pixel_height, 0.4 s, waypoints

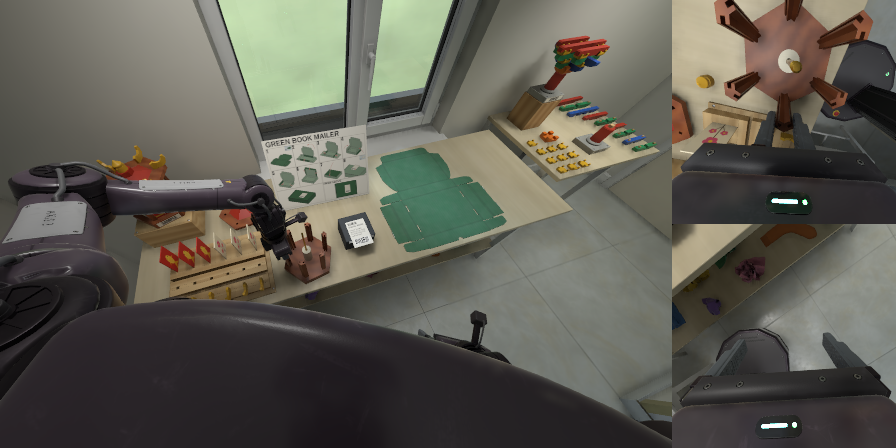R 293 683 48, 7 94 33, 97 0 -22, 110. L -173 684 307, 0 100 0, 45 0 -89, 24. Base. Camera 823, 0 85 52, 100 0 0

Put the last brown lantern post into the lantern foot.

R443339140 L284253126500500500476 B500500500
